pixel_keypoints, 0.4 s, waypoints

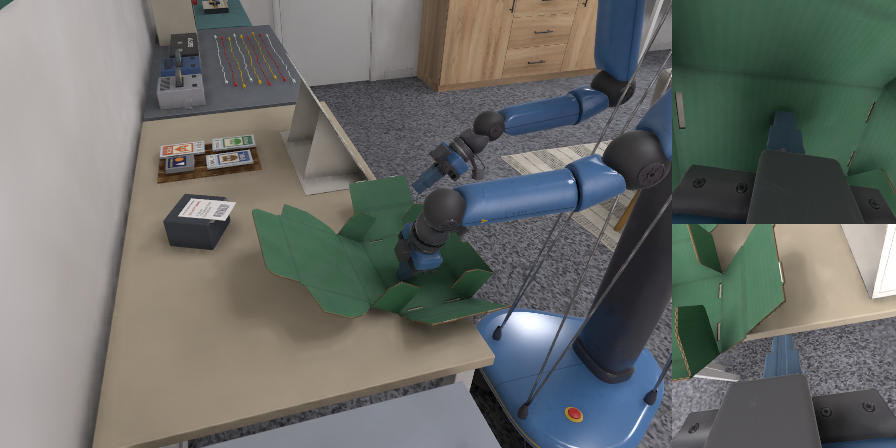R 211 -95 1203, -73 65 22, -27 -56 78, 0. L 145 105 1006, -20 58 79, -24 -81 54, 0. Base. Camera 1492, -1 -81 -58

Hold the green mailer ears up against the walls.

R629405423595466409584445440 L581555470559593474563610469 B500500500
